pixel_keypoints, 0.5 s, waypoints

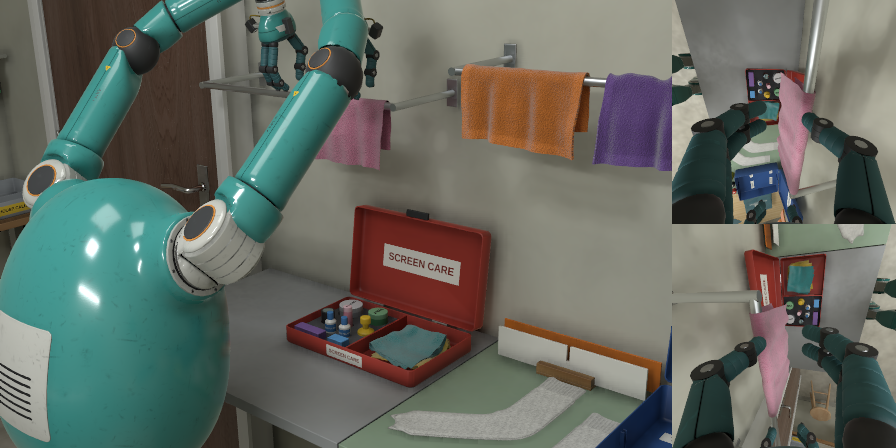R 48 -271 1684, 21 85 48, -64 49 -60, 39, tips 0 -29 146, 12 28 147, -12 28 147. L -97 -307 1817, 21 86 47, 64 -48 60, 39, tips 0 29 146, 12 -27 147, -12 -28 147. Base. Camera 846, -4 -95 -31

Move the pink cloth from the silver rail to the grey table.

R515211507537288508518308506t500500500i500500500m500500500 L444207506465281505450294508t500500500i500500500m500500500 B500500500
